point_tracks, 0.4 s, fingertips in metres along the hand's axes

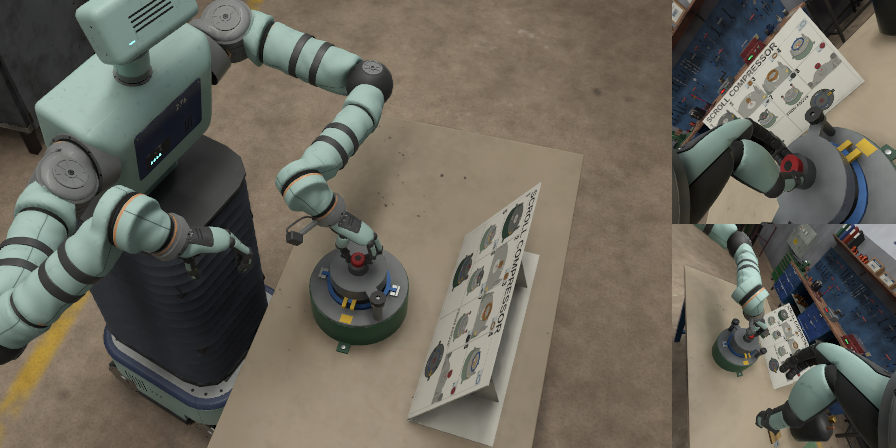R -178 66 1201, 4 61 79, 95 -26 15, 55, tips 12 5 105, 18 72 105, 3 73 106. L 42 65 1475, 5 61 79, -98 -14 17, 19, tips 14 -22 104, 15 -54 105, 3 -53 105. Base. Camera 1367, -4 -61 -79
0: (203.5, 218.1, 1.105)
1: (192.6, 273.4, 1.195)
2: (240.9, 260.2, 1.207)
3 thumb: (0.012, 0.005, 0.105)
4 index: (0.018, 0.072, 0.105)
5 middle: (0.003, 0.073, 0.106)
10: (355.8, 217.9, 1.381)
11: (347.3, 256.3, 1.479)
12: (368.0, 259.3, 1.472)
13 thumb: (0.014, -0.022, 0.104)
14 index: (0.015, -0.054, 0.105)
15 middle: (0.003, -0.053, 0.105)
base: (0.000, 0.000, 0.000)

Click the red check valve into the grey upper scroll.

0: (204.0, 218.5, 1.105)
1: (192.7, 273.8, 1.195)
2: (241.3, 260.5, 1.207)
3 thumb: (0.012, 0.006, 0.105)
4 index: (0.018, 0.073, 0.105)
10: (355.8, 222.3, 1.390)
11: (350.6, 260.5, 1.487)
12: (363.5, 262.5, 1.483)
13 thumb: (0.017, -0.057, 0.088)
14 index: (0.017, -0.030, 0.095)
15 middle: (0.004, -0.042, 0.100)
